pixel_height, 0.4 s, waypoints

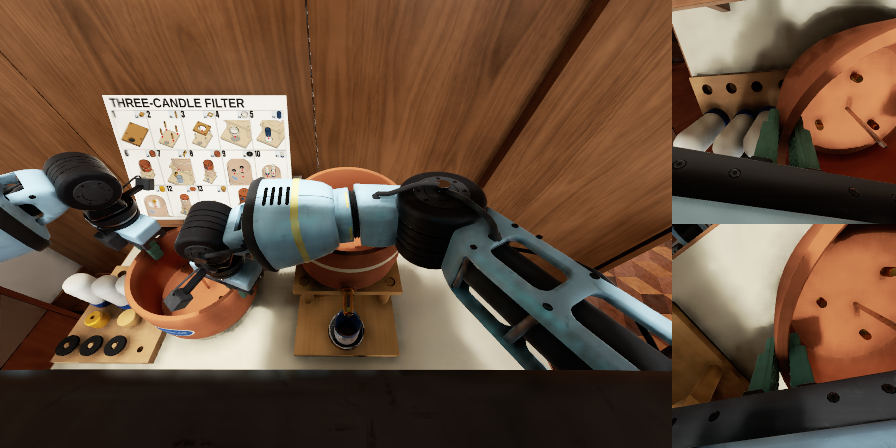R -208 464 195, -13 99 1, -94 -12 31, 12. L -415 434 271, -13 99 1, 94 12 -32, 12. Base. Head 0 51. Camera 556, 0 78 63, 100 0 0

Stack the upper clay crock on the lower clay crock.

R248280135500501486488 L161249134500501485488 B500500500
